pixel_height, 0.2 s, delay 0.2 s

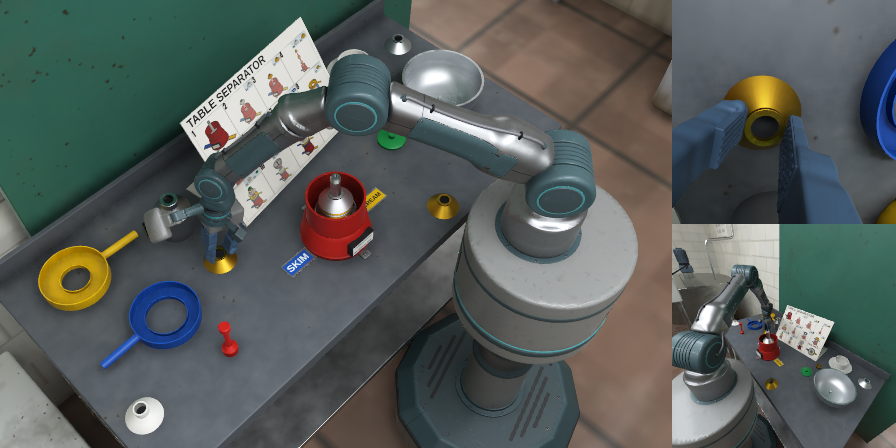R -281 1408 891, -17 98 -11, -81 -20 -55, 32. Base. Camera 1442, 0 82 57, 100 0 0

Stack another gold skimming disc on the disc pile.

R212249051499500501495 B500500500
